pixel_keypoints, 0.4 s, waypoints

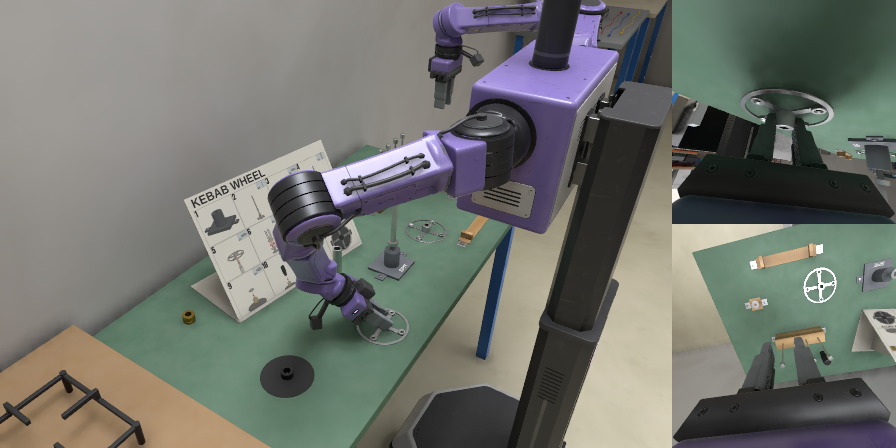R 290 -332 1493, 0 84 55, -56 46 -69, 30. L 104 210 1218, 69 52 51, -21 -53 82, 25. Base. Camera 865, 0 -84 -55

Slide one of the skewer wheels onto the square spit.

R610251500 L509555458546590452548600469 B500500500
